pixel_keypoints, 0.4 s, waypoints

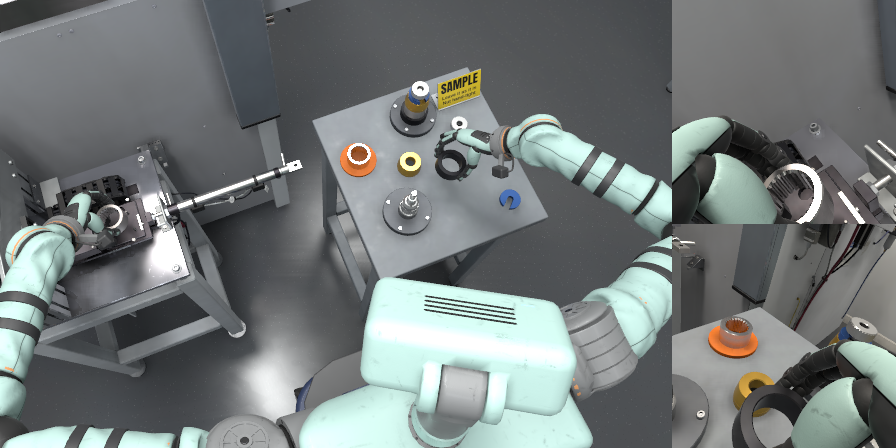R 230 -122 1167, -36 53 77, -60 -76 24, 52, tips 12 6 105, 18 69 105, 3 72 106. L -410 -13 1051, 31 18 93, 36 89 -29, 43, tips 13 -9 104, 17 -65 105, 3 -66 105. Base. Camera 1155, 1 -32 -95

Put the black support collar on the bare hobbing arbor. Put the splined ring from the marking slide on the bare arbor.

R619375420593451427576416426t501521498i499487499m500492499 L227465498279505500273469496t501479496i500515497m500509498 B500500500
